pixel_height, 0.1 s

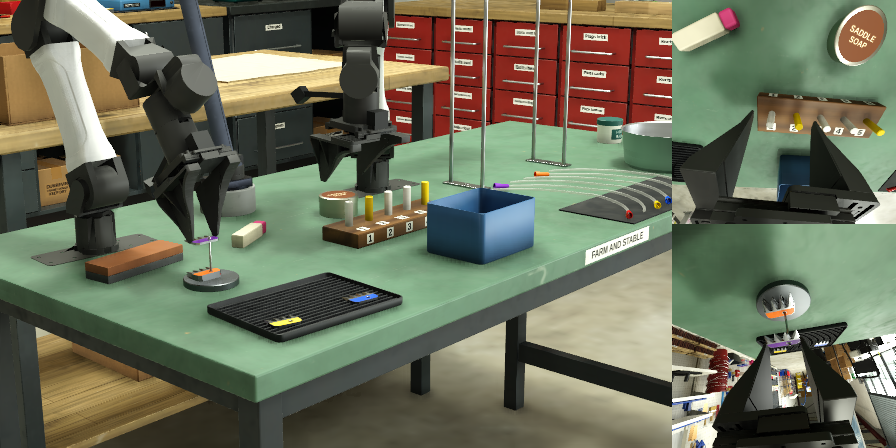R -197 414 1529, 41 80 -43, 72 -1 69, 41. L 5 382 1780, -2 100 4, 77 -1 64, 75. Camera 490, 0 26 97, 100 1 0

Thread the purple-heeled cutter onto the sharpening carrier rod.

R200232074500500500495 L341170108
